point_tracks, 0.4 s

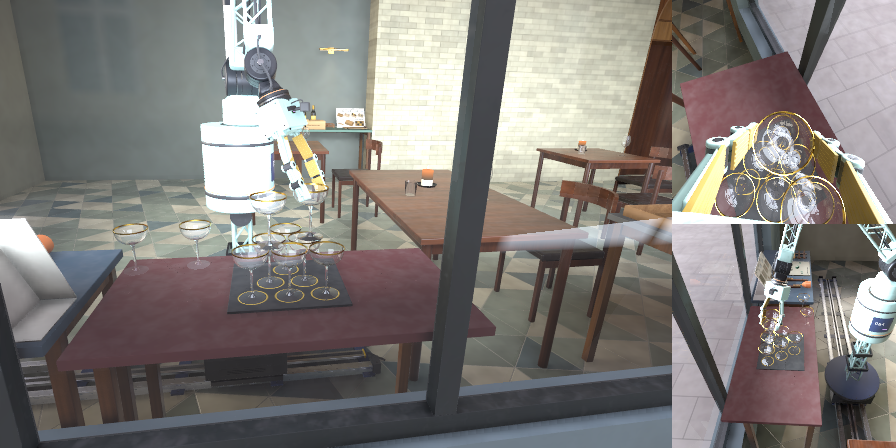R -68 -97 1130, 38 91 13, -36 28 -89, 97. Base. Camera 1340, 3 -95 -31
0: (292.6, 145.8, 1.114)
1: (318.8, 183.0, 1.182)
2: (300.8, 191.9, 1.078)
base: (0.000, 0.000, 0.000)

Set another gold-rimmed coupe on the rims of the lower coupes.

0: (290.4, 149.8, 1.118)
1: (315.9, 187.0, 1.181)
2: (299.3, 195.4, 1.086)
